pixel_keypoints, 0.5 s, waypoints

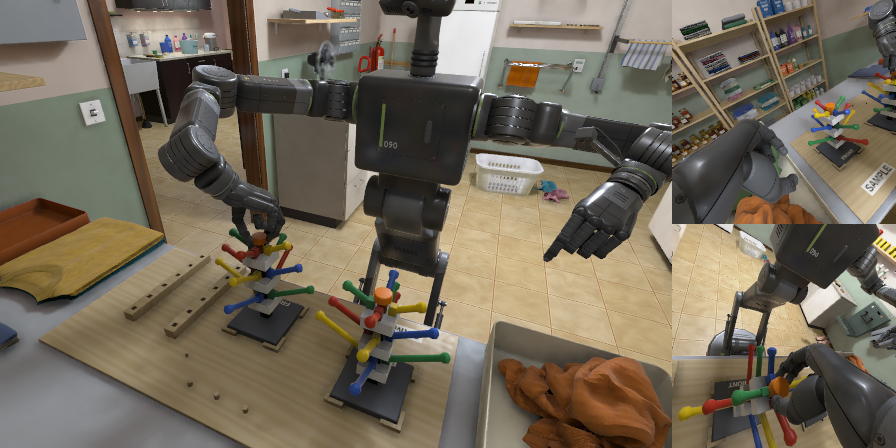R -159 25 741, -3 86 51, 87 -23 43, 23, tips 14 28 124, 24 66 125, 6 65 124, -9 40 61, -21 40 55. L 357 45 596, -43 77 47, 60 -14 78, 18, tips 15 -24 124, 16 -70 125, 6 -44 74, -10 -40 66, -22 -39 60. Base. Camera 644, 2 -86 -50

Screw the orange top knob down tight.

R417436503417512525427520480t502504499i500499499m501499500r499501497l500501497 L772451502716536498713542505t500500500i500500500m500500500r500500500l501500499 B500500500
